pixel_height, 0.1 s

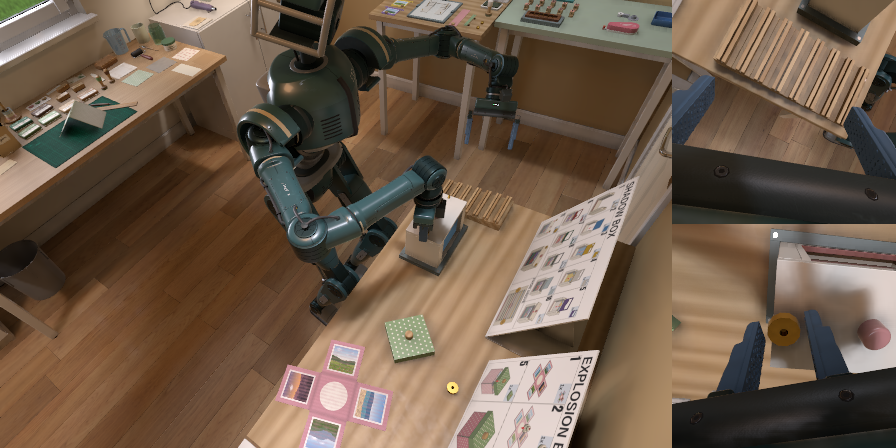R 132 867 668, 0 100 0, 28 0 96, 35. L 351 831 948, -18 82 -54, -94 1 33, 110. Base. Camera 1011, -9 77 63, 99 12 0

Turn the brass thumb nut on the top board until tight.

R424230144500448501500 L488142180 B500500500
